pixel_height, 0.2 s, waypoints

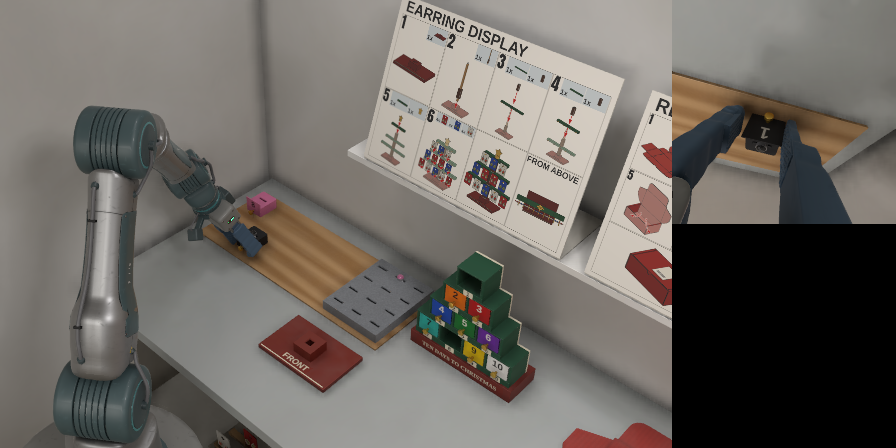R -214 1251 1532, 31 90 32, -71 0 70, 49. Base. Camera 1277, 0 62 78, 100 0 0

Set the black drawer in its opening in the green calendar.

R236236025500500500491 B500500500
